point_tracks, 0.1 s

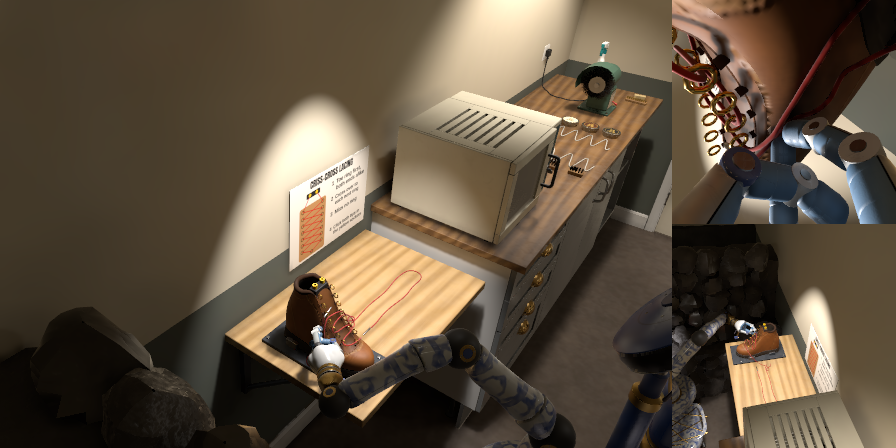R -39 293 1587, -14 -47 87, -99 3 -14, 14, tips 0 28 100, 5 5 146, -8 4 147. Base. Camera 2038, 5 -84 -54
0: (326.1, 362.9, 1.482)
1: (326.6, 332.3, 1.589)
2: (314.1, 333.0, 1.584)
3: (0.000, 0.028, 0.100)
4: (0.005, 0.005, 0.146)
5: (-0.008, 0.004, 0.147)
base: (0.000, 0.000, 0.000)

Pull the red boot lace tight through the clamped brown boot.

0: (326.0, 362.8, 1.482)
1: (326.4, 332.3, 1.589)
2: (314.2, 333.0, 1.585)
3: (0.000, 0.027, 0.099)
4: (0.007, 0.004, 0.146)
5: (-0.007, 0.004, 0.146)
